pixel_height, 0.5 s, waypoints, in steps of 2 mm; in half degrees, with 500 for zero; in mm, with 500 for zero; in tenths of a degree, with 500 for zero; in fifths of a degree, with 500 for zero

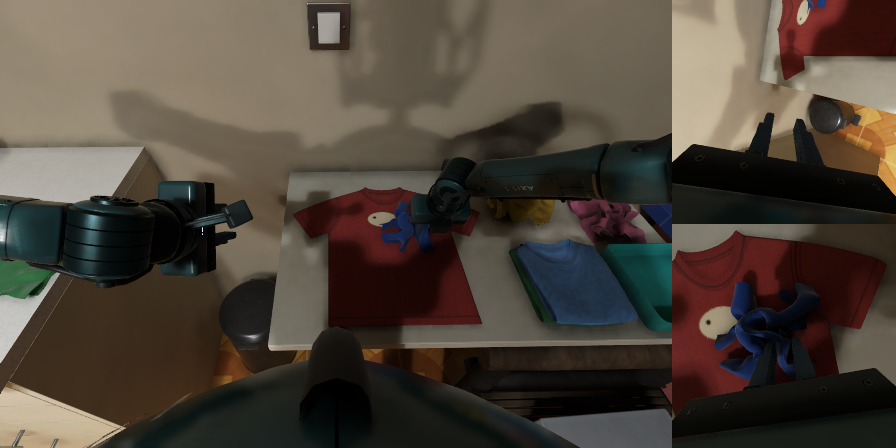R 208 551 483, 0 95 32, 100 0 -1, 23. L -166 359 326, 15 69 71, -1 72 -69, 28. Base. Head 0 48. Camera 1407, 0 74 67, 100 0 0

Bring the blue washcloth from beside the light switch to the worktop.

R426227428500500500486 L226222524500500500500 B500500500 E500500
